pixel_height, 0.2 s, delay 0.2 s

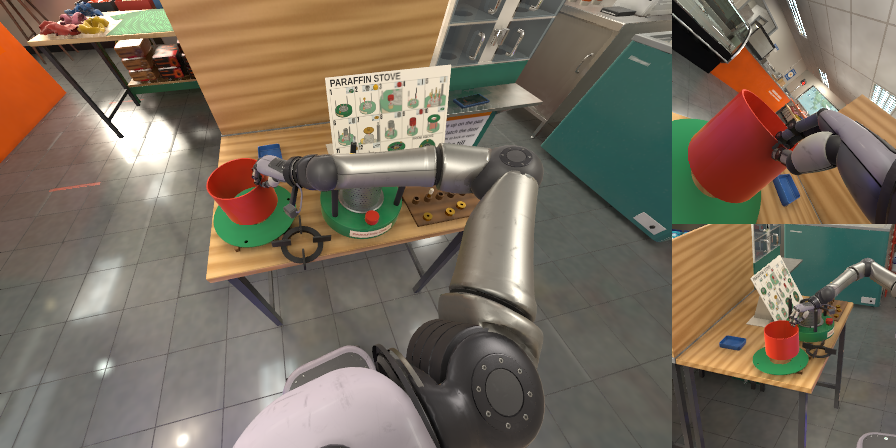R -180 400 398, -45 86 24, -76 -51 41, 0, tips 10 38 102, 19 44 104, 5 48 105, -8 35 48. Base. Head -22 55. Camera 560, 0 82 57, 100 0 0

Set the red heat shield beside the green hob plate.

R262194121501498501500t503511494i498493497m500492495r500501499 B500500500 E500500
